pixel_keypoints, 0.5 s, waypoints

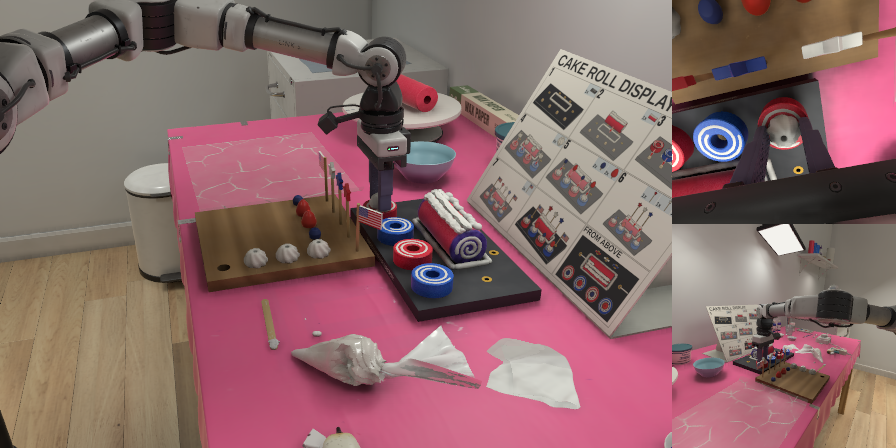R 73 -43 1093, 2 89 46, -26 -44 86, 33. Base. Camera 1280, -1 -89 -46

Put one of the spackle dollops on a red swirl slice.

R544357500549472496537449504 B500500499
